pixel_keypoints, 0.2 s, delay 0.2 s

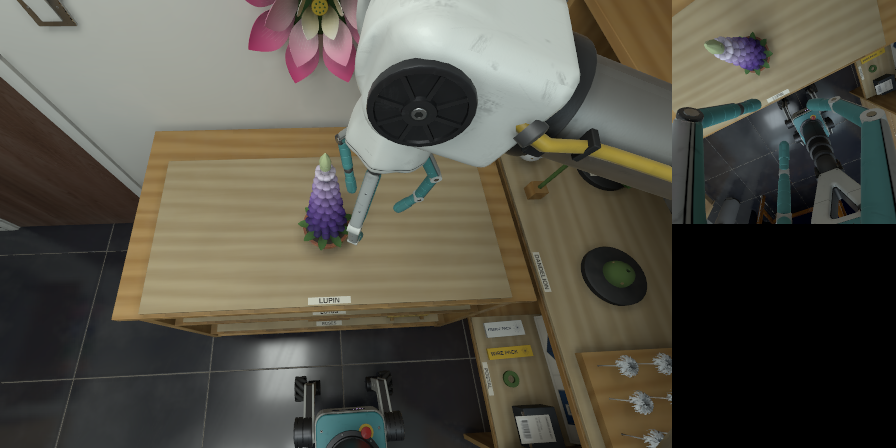R 48 -22 443, -3 41 91, 58 75 -32, 69, tips 0 -41 200, 35 21 200, -36 21 200. Base. Camera 1587, 2 -40 -91

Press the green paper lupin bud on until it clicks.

done
